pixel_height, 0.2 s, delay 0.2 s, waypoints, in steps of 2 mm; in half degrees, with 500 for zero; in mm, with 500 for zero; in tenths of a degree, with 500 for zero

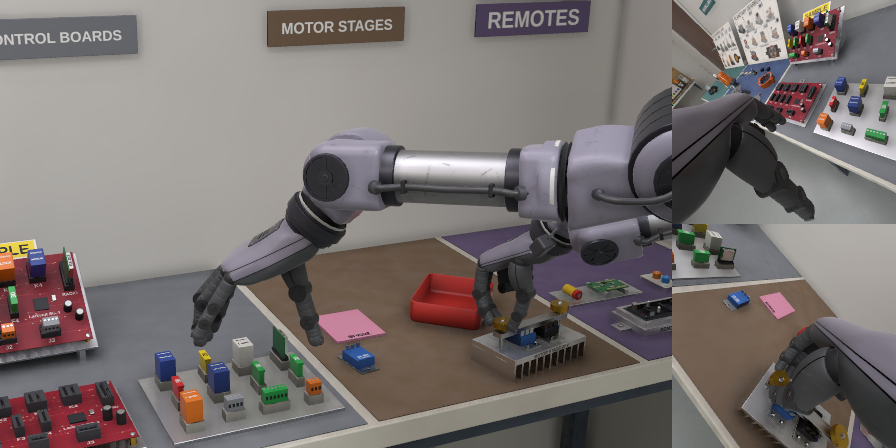R 239 546 1235, 1 100 0, -71 1 70, 18, tips 16 29 124, 22 62 125, 5 61 125, -12 41 56, -27 39 52. L -72 448 970, 0 100 0, 99 0 -17, 96, tips 15 12 123, 26 -105 124, 5 -106 125, -16 -106 122, -40 -102 103. Base. Camera 1483, 1 32 95, 100 -2 0

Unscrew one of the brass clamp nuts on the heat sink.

R501318469499445501486t501518494i499491497m500490496r500502499l500500500 L260330518500500500500 B500500500
